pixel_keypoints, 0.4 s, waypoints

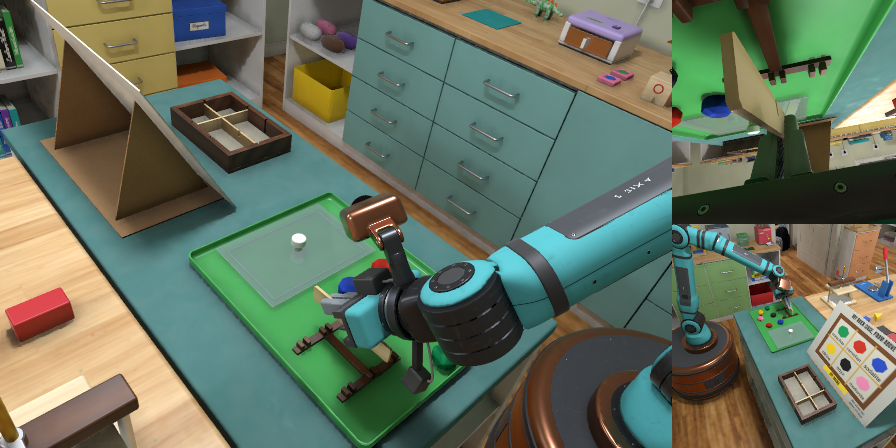R -3 107 709, -61 8 79, -71 39 -59, 3. Base. Camera 600, 12 -76 -63

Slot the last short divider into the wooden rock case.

R521446643461480597456491599 B500500500
